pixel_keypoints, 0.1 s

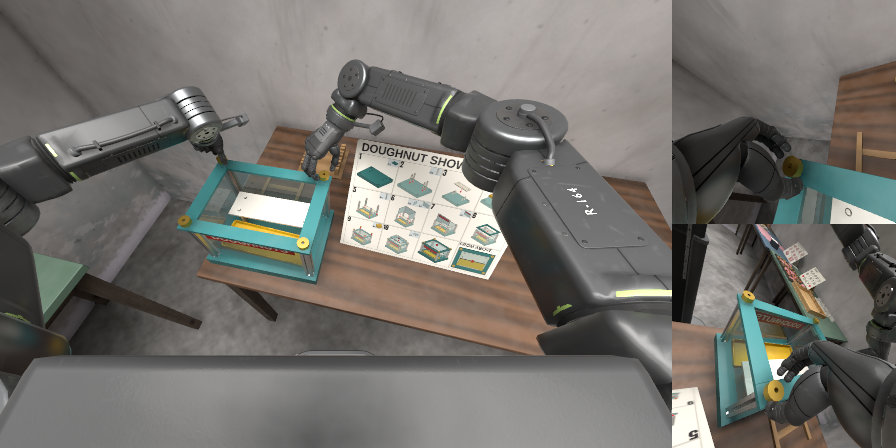R -30 -127 604, 0 53 85, -86 44 -27, 34, tips 13 16 104, 20 62 105, 5 63 105, -8 34 55, -18 33 50. L -292 -174 634, 0 52 85, 57 70 -43, 34, tips 13 -16 104, 20 -63 106, 5 -63 105, -8 -34 55, -18 -33 50. Base. Head 0 58. Camera 669, 0 -52 -85

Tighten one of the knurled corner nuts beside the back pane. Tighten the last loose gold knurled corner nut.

R485361512497416512476431509t500500500i500500500m500500500r500500500l500500499 L363337510388407512382391506t500500500i500500500m500500500r500500499l500500500 B500500500
